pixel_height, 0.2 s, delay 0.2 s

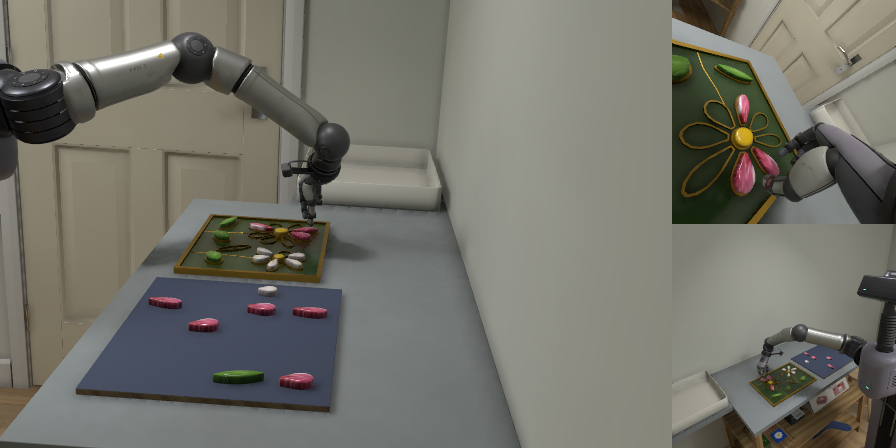R -32 471 1549, 0 100 0, -28 0 96, 17, tips 12 18 105, 12 61 105, 6 36 62, -8 34 55. Base. Camera 520, 2 30 95, 100 -5 0

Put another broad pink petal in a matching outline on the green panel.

R299228056499508500506t500496500i500503500m500500500r500500500 B500500500
